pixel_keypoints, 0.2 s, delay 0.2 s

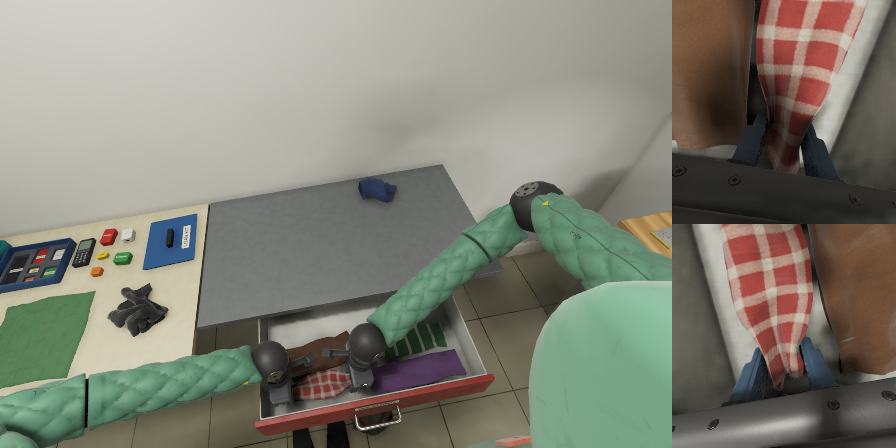R 44 430 946, -14 73 67, -18 -69 71, 38. L -126 458 936, 13 69 71, 15 69 -71, 38. Base. Camera 1645, -7 -65 -75

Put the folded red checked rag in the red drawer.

R523701497518752490512710504 L442724496454772489453728503 B500500500
